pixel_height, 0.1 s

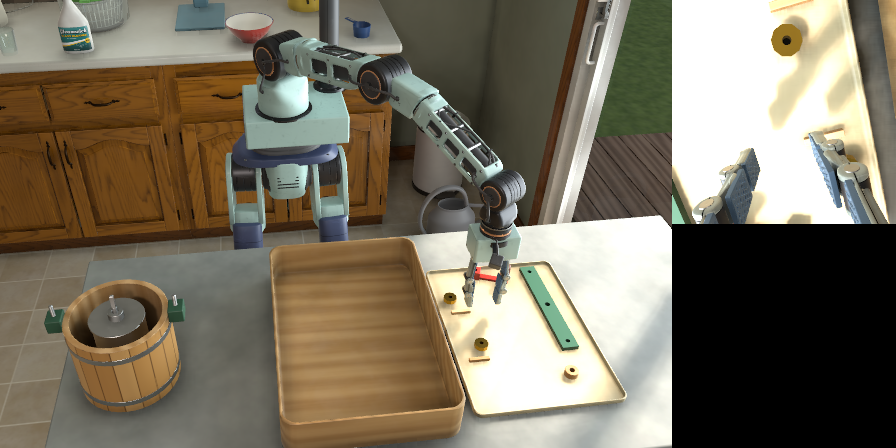R 328 1030 1085, 1 100 0, -99 1 -13, 52. Base. Camera 1092, 0 61 79, 100 0 0

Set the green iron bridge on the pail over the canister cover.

R482294061 B500507500
